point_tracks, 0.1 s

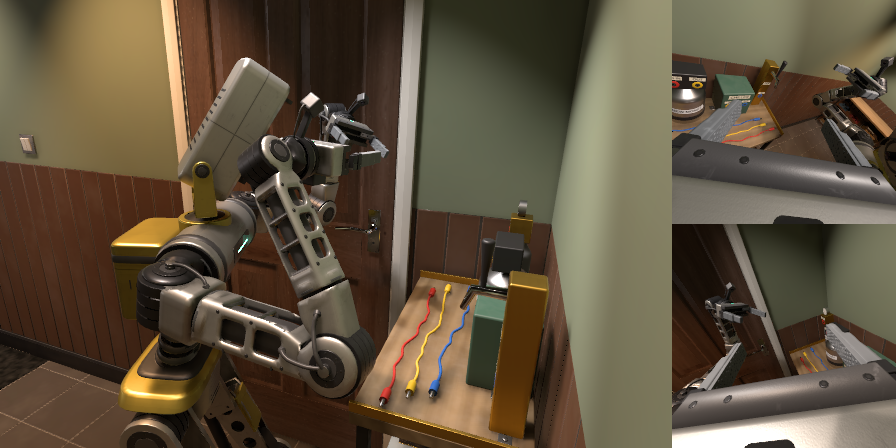R 18 -128 794, 56 -20 80, 82 23 -52, 110. L 71 -187 1084, 37 56 -74, -84 -14 -53, 110. Base. Camera 621, 0 -95 -32
0: (303.2, 156.3, 0.697)
1: (315.7, 146.3, 0.828)
2: (376.6, 156.6, 0.760)
10: (345.0, 126.5, 1.173)
11: (342.2, 139.7, 1.050)
12: (384.9, 152.2, 1.119)
base: (0.000, 0.000, 0.000)

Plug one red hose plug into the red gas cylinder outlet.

0: (303.3, 156.3, 0.697)
1: (315.8, 146.3, 0.828)
2: (376.7, 156.6, 0.760)
10: (344.9, 127.1, 1.173)
11: (342.6, 140.6, 1.050)
12: (385.0, 152.9, 1.120)
